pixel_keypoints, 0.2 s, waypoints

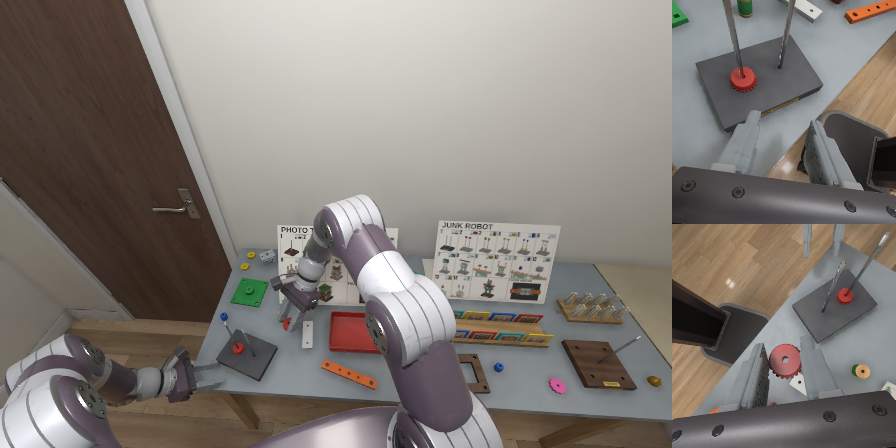R -131 266 779, -39 88 27, -71 -47 53, 34. L -348 429 818, 60 26 75, 53 57 -63, 48. Base. Head -17 43. Camera 1733, 0 -73 -69

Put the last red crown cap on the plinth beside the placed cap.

R453588498435648495427628494 L335731500 E500500
